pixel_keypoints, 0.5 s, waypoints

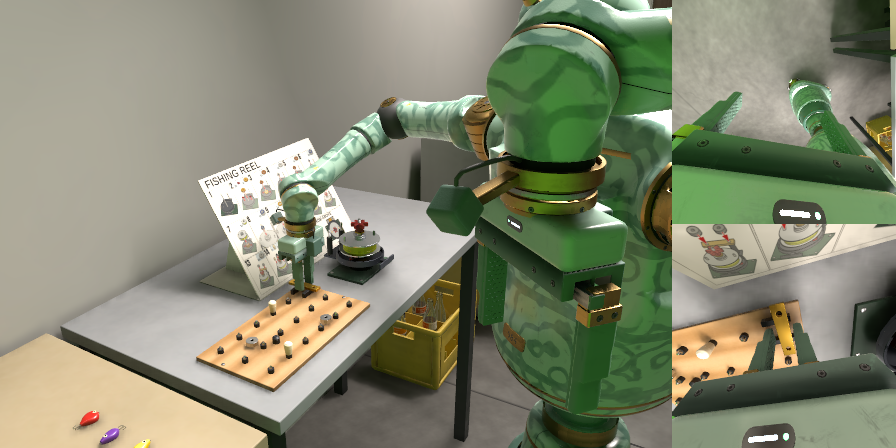R -72 130 1360, 4 93 38, 55 -34 76, 26. L 151 95 464, 4 92 38, -29 -35 89, 110. Base. Camera 670, -4 -92 -38

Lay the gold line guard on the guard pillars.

R464512500463588505471580496 L708464500 B500500500
